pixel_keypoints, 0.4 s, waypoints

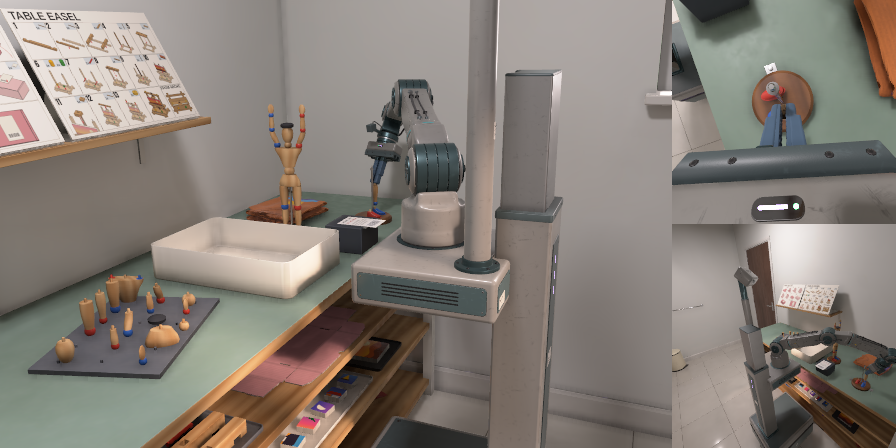R 126 -141 2080, -28 95 -10, -76 -16 63, 5. Base. Camera 564, -3 -96 -27

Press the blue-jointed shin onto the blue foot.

R548386502540439503536438500 B500500500
